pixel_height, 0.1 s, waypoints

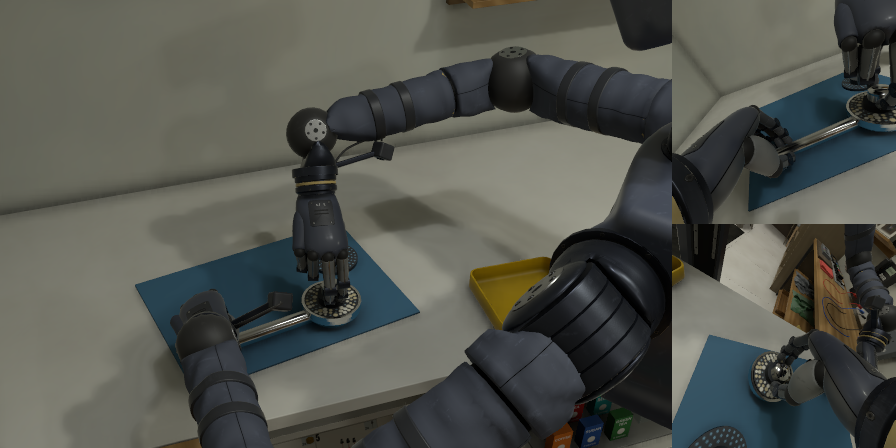R -2 866 1050, 0 100 1, 13 1 -99, 35, tips 15 22 124, 24 72 125, 6 72 125, -10 40 58, -21 39 53. L -147 901 972, 19 91 38, 46 26 -85, 13, tips 15 -31 124, 21 -58 125, 5 -60 124, -12 -60 121, -28 -56 109. Base. Camera 926, 0 58 81, 100 0 0

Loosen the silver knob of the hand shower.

R331283060500572500502t500499500i500500500r500500504l500500504 L229338024500500500487t504471488i499512495m500512494r501503499l500500500 B501500499
